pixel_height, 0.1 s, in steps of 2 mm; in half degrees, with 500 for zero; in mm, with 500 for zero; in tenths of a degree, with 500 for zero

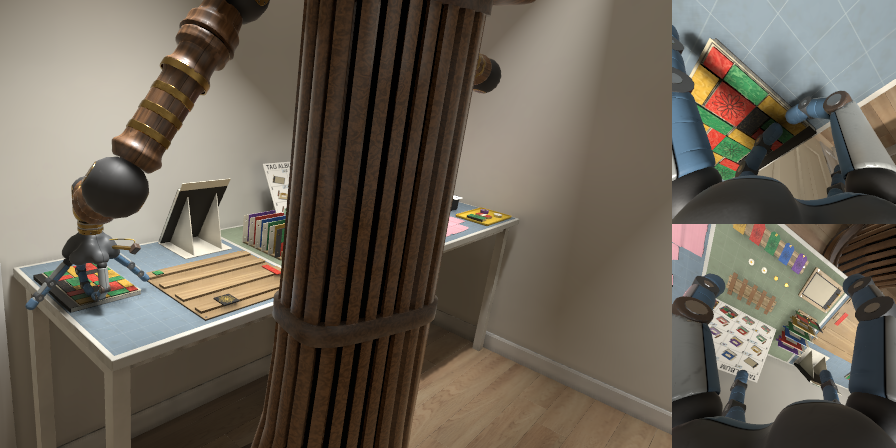R 75 223 1824, 0 100 0, -83 0 -56, 195, tips 0 -110 179, 109 0 179, 0 109 179, -109 0 179. L -568 647 1232, 0 100 1, 74 0 -67, 15, tips 0 17 163, 146 0 158, 0 -17 163, -146 0 157. Base. Camera 1470, 3 29 96, 99 -11 0

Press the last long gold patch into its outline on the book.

R349132623 L092296410500500500493t500496500i501500500m500503499r500500500 B500500500
